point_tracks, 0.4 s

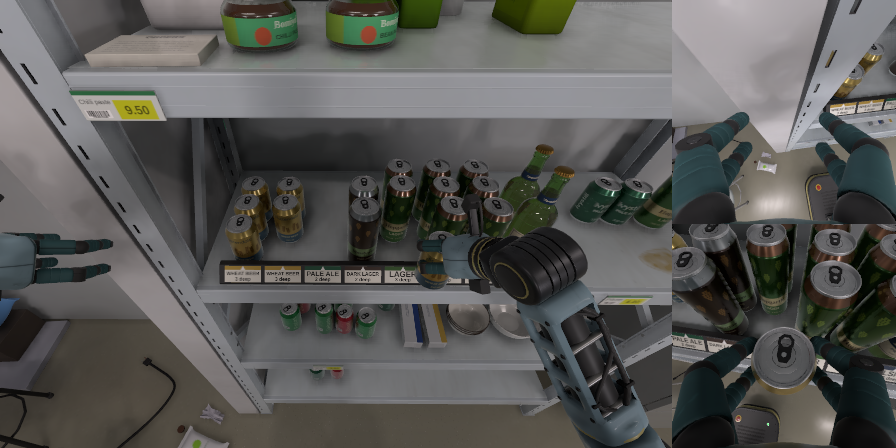R 195 50 542, -11 2 99, 99 -12 11, 52, tips 19 -34 130, 19 34 131, -19 35 131, -19 -36 131. L -399 45 449, 10 1 99, 99 10 -10, 72, tips 19 44 131, 19 -44 131, -19 -44 131, -19 45 131. Base. Head 0 45. Camera 556, 0 -71 -71
0: (479.6, 256.1, 0.423)
1: (422.1, 252.8, 0.538)
2: (459.1, 247.7, 0.546)
3: (0.019, -0.034, 0.130)
4: (0.019, 0.034, 0.131)
5: (-0.019, 0.035, 0.131)
6: (-0.019, -0.036, 0.131)
10: (-32.4, 262.7, 0.329)
11: (100.8, 256.0, 0.444)
12: (46.5, 249.5, 0.453)
13: (0.019, 0.044, 0.131)
14: (0.019, -0.044, 0.131)
15: (-0.019, -0.044, 0.131)
16: (-0.019, 0.045, 0.131)
base: (0.000, 0.000, 0.000)
head: (-0.001, 0.786)

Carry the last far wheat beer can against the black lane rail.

0: (408.2, 255.4, 0.422)
1: (369.3, 251.6, 0.538)
2: (399.2, 247.6, 0.545)
3: (0.019, -0.018, 0.127)
4: (0.019, 0.009, 0.125)
5: (-0.019, 0.009, 0.125)
6: (-0.019, -0.011, 0.125)
10: (-33.0, 263.0, 0.329)
11: (100.4, 256.2, 0.444)
12: (46.3, 249.7, 0.453)
16: (-0.019, 0.044, 0.131)
head: (0.001, 0.786)
